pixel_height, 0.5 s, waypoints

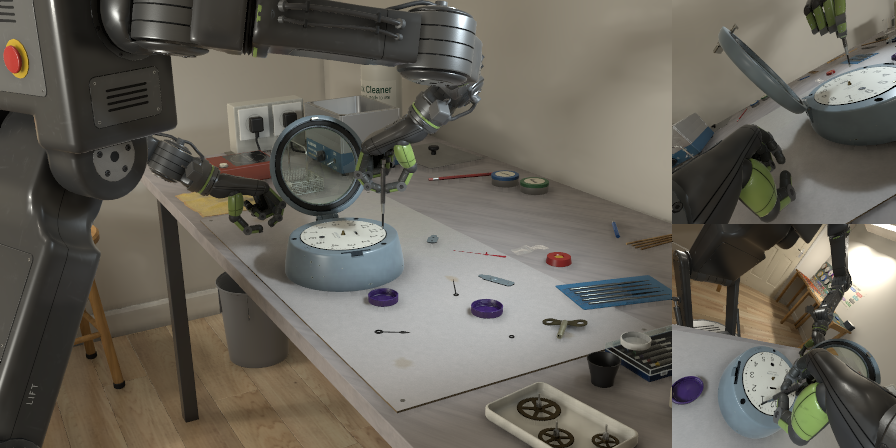R 58 416 1336, -10 99 4, -98 -11 18, 0, tips 17 36 106, 19 53 108, 7 45 63, -10 43 56, -22 42 51. L -151 529 1493, 36 93 -8, -88 31 -37, 3, tips 17 -34 107, 18 -60 107, 6 -43 74, -10 -40 66, -21 -39 59. Base. Camera 554, -1 33 94, 100 4 0

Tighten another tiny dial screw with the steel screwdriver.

R379195133500452500500t502512493i503487491r500500500l501500501 L266230025500500500501t500500500i500500500m500500499r500500500l500500500
